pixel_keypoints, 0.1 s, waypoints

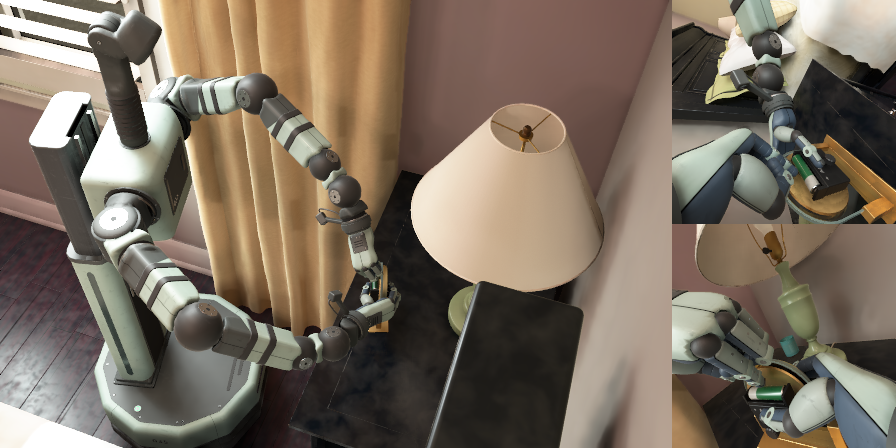R 96 139 1685, 3 -55 83, 100 1 -3, 29, tips 12 18 104, 17 59 105, 4 59 105, -11 59 102. L 84 113 1659, 45 59 67, 3 -76 65, 0, tips 18 -37 67, 14 -40 104, 5 -37 63, -9 -34 56. Camera 1492, -1 -66 -75

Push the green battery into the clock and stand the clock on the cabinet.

R543643500535590500550591500t504531489i500483495m500491497r500495499 L513532505537573504537584504t500500500i500500500m500500500r500500500
